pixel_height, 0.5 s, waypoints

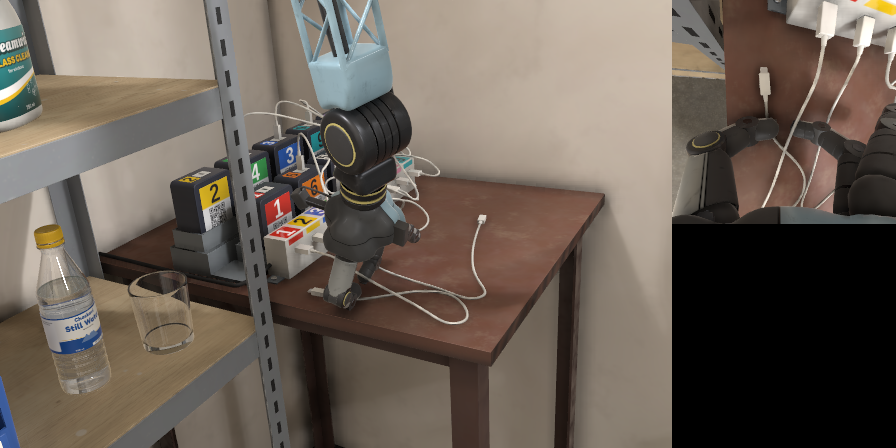R -10 473 921, -9 92 37, 51 -27 82, 13, tips 0 -19 157, 30 125 157, 0 18 160, -30 125 157. Base. Camera 484, -3 37 93, 100 9 0

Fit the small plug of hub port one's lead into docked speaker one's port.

R359285012500500500509t500491504i500500500m500500500r500500500 B500500500
